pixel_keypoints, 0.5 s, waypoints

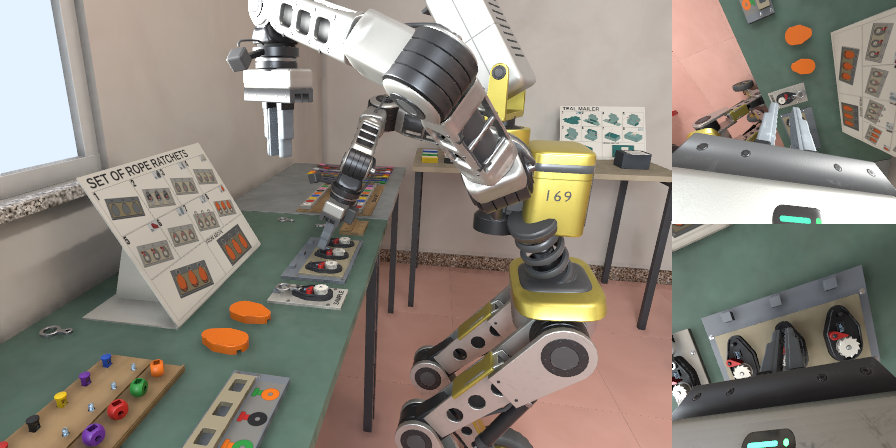R -30 45 1090, -36 85 38, 28 -29 91, 5. L -90 -121 728, 0 95 31, -73 -21 65, 18. Base. Camera 425, 0 -95 -31

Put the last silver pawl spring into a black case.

R506467502485535499489528505 L440269500 B500500500
